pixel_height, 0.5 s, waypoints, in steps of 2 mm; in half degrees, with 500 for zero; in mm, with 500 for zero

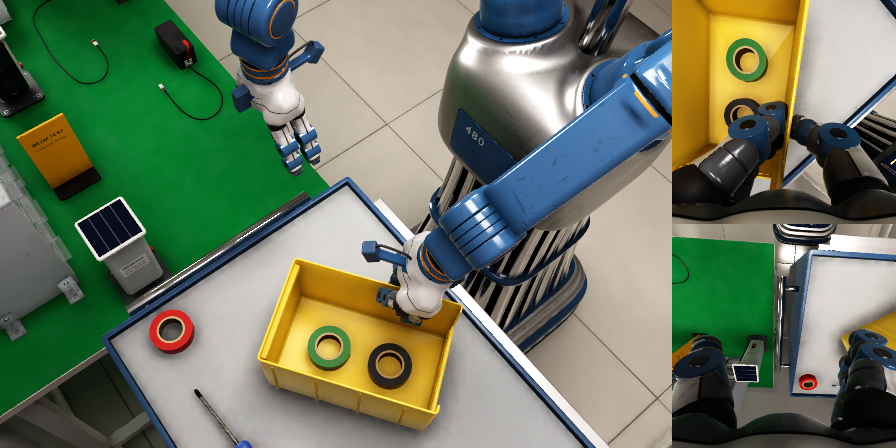R -86 761 566, 0 100 0, 61 0 -79, 115, tips 0 -72 116, 15 70 117, -15 70 117. L 85 844 345, -34 94 3, 12 1 99, 0, tips 0 13 114, 16 -4 118, -15 -9 114. Camera 1913, 0 88 47, 100 0 0

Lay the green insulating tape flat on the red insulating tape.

R272123576 L374277535500473500500t500486490i499514491m499512491
